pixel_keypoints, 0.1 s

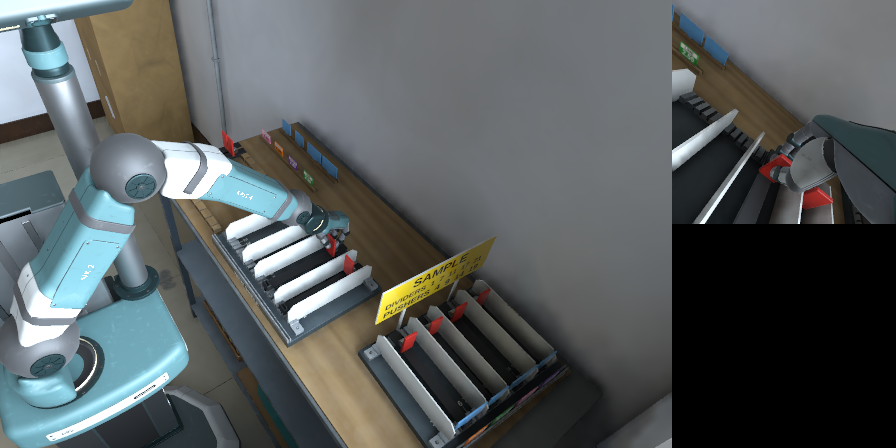R -12 47 1143, -5 65 75, 83 -40 40, 1, tips 15 38 123, 24 54 126, 6 54 125. Base. Camera 948, 7 -70 -72

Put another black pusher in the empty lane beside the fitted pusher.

R496480505492530506497527504t502515494i498493497m500494497 B500500500
